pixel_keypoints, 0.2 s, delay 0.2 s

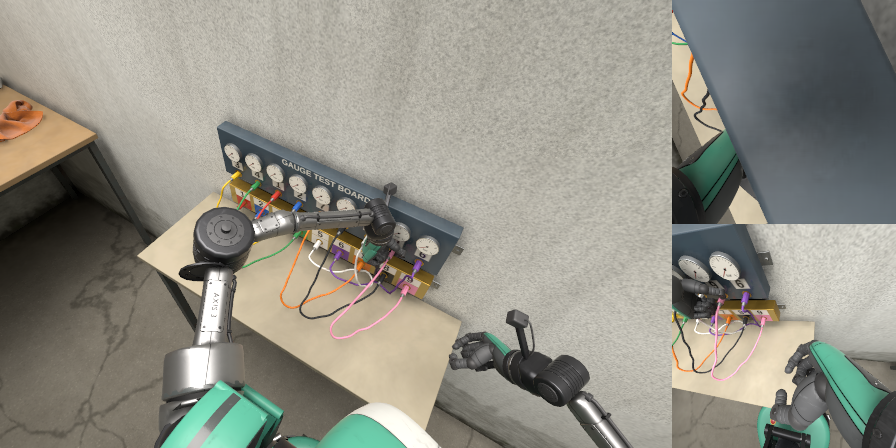R 241 274 716, -78 35 52, 47 -21 86, 15, tips 17 26 106, 17 68 108, 7 44 74, -10 40 66, -21 39 59. L 156 90 914, 66 53 53, 69 -15 -71, 15, tips 15 -27 106, 17 -71 107, 6 -43 68, -10 -40 59, -22 -40 52. Base. Camera 967, 8 -63 -77

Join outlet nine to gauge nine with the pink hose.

R671677500610699496613683504t500500500i500500500m500500500r500499499l500500500 L517524452554559450540561458t502501500i500502500m500500506r500500506l501501506 B500500500
